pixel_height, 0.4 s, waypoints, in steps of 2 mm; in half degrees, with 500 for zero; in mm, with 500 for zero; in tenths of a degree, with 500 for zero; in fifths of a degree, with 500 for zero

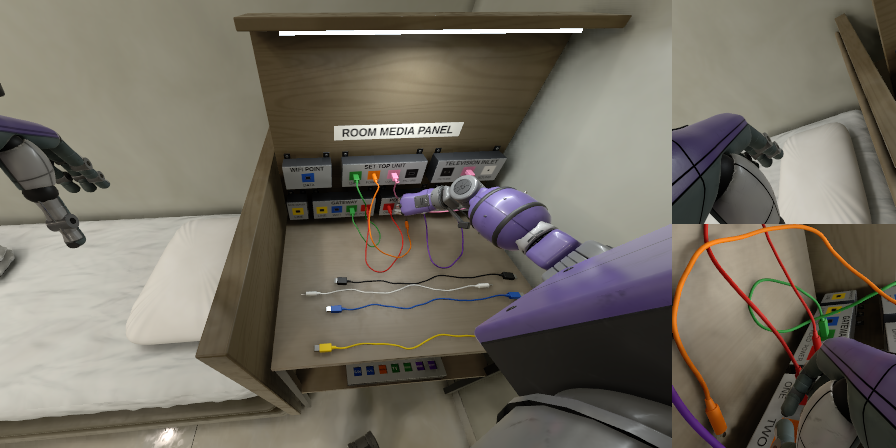R 235 509 560, 2 73 68, -99 9 -6, 0, tips 17 36 106, 18 57 108, 7 44 71, -10 41 63. L -321 189 217, 0 100 0, 45 0 -89, 96, tips 15 12 123, 21 -106 124, 4 -106 125, -13 -107 122. Base. Head -27 46. Camera 1376, 0 72 70, 100 0 0

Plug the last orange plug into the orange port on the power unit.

R406215426496511510512t500492500i499509499m500500503r500500502 L084204594500500500500 B500500500
